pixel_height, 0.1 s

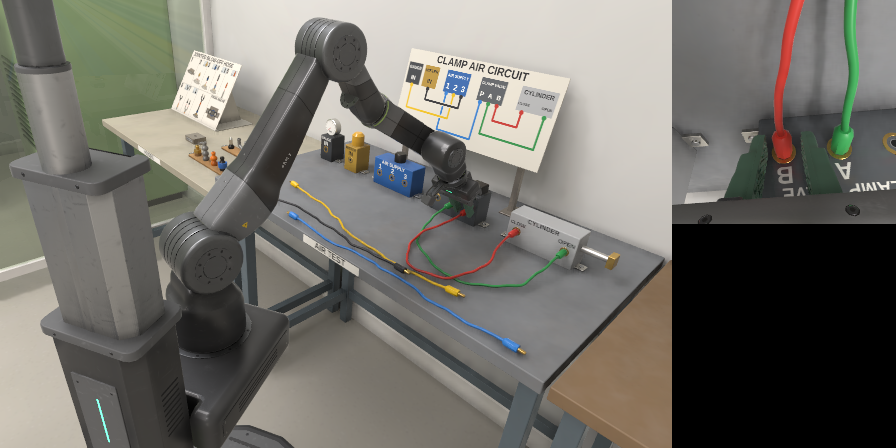R 355 554 1112, 42 83 37, -67 0 74, 28. Base. Camera 603, 2 48 88, 100 -4 0

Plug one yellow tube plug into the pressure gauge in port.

R462207054500500500500 B500500500
